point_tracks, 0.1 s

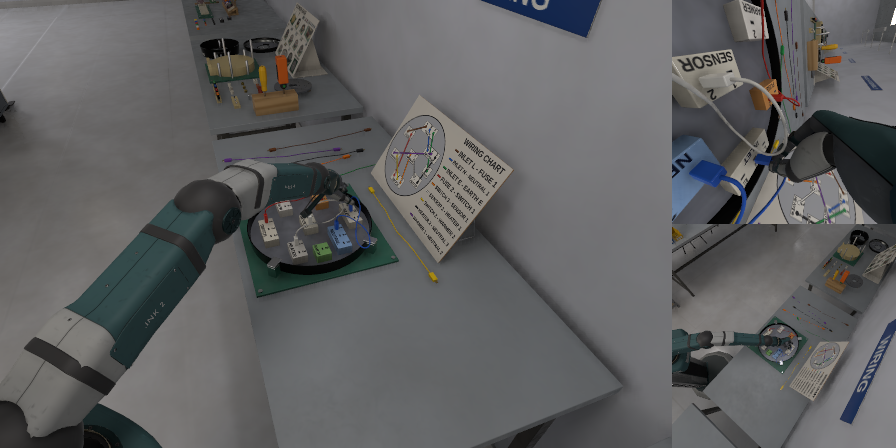R 39 -70 1132, 64 45 62, -28 -62 74, 0, tips 17 39 125, 20 52 126, 7 44 66. Base. Camera 766, 0 -76 -65
0: (320.5, 175.8, 1.058)
1: (349.8, 200.1, 1.125)
2: (347.7, 196.1, 1.139)
3: (0.017, 0.039, 0.125)
4: (0.020, 0.052, 0.126)
5: (0.007, 0.044, 0.066)
base: (0.000, 0.000, 0.000)

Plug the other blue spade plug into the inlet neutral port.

0: (320.6, 178.4, 1.061)
1: (349.8, 202.6, 1.128)
2: (347.6, 198.5, 1.143)
3: (0.017, 0.053, 0.119)
4: (0.020, 0.038, 0.120)
5: (0.007, 0.044, 0.063)
